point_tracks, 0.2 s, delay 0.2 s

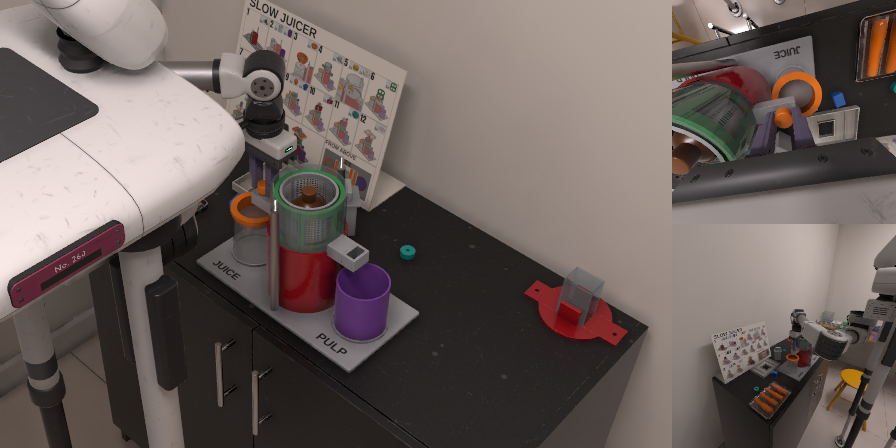R -125 -69 1717, -5 75 66, -75 -46 47, 22. Base. Camera 1267, 5 -75 -66
0: (263.2, 127.5, 1.638)
1: (272.1, 189.0, 1.707)
2: (254.6, 178.3, 1.727)
base: (0.000, 0.000, 0.000)

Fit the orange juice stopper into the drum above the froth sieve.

0: (263.2, 130.7, 1.642)
1: (271.0, 191.2, 1.713)
2: (255.8, 181.9, 1.730)
